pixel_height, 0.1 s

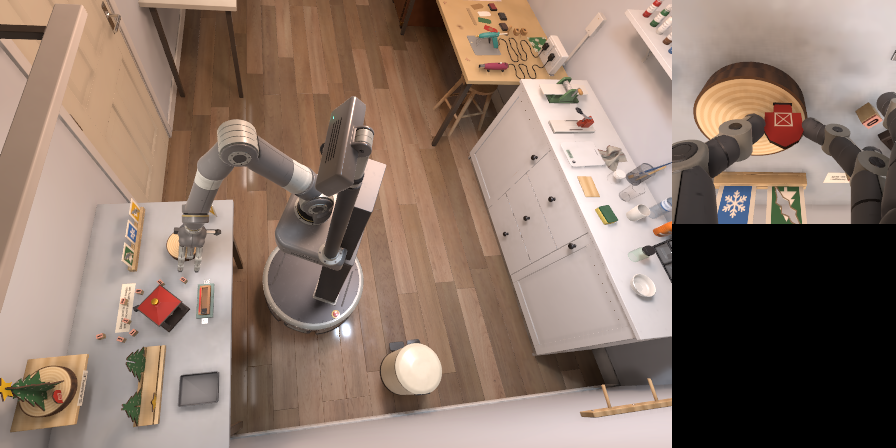R -429 1401 554, -28 96 -7, 13 -3 -99, 33, tips 0 -30 175, 30 94 176, 0 27 178, -30 94 176. Base. Camera 1477, 11 89 44, 99 -12 0

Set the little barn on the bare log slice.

R190246074500500500485t500507498i500500500m500489497r500500500
